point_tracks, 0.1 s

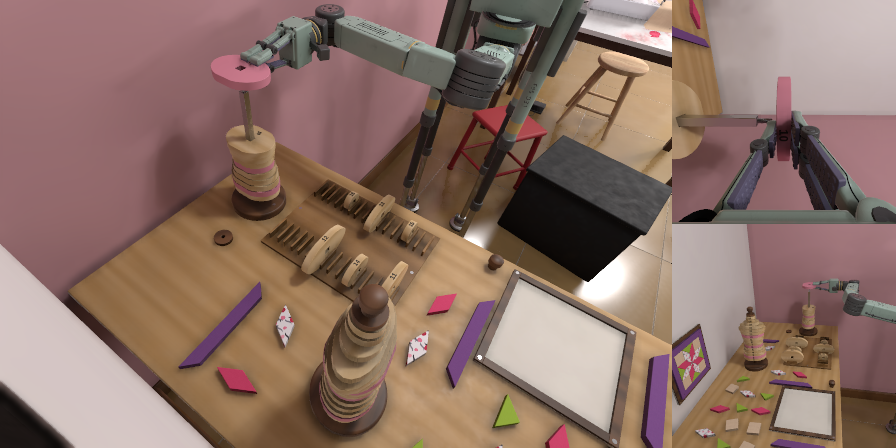R -157 -314 718, -58 61 -54, 4 -64 -77, 15. Base. Camera 695, 6 -65 -76
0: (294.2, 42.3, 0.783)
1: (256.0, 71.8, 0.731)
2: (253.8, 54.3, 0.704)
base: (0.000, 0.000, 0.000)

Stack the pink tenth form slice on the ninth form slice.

0: (293.9, 45.4, 0.788)
1: (255.8, 73.0, 0.734)
2: (254.1, 59.1, 0.712)
